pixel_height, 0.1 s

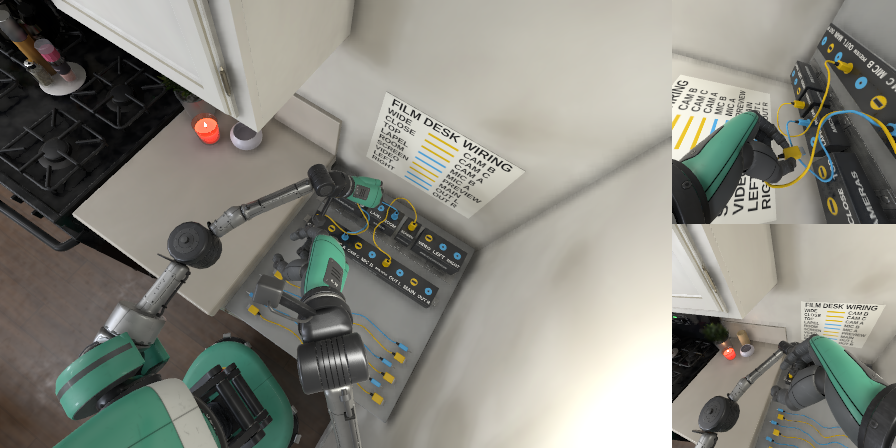R -32 519 156, -56 74 37, 55 0 84, 16, tips 15 25 124, 15 69 125, 6 43 74, -10 40 66, -22 39 59. L 178 880 424, 32 83 46, -91 13 39, 7, tips 16 -31 124, 16 -61 126, 7 -45 63, -10 -43 56, -22 -42 50. Base. Camera 1028, 8 93 36, 100 -8 0

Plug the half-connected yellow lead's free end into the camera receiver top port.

R287247509500500500501t500500500i500500500m500500500r500500500l500500500 L368192135517510499493t501485496i502516495m500500500r500501500l500500500 B500500500
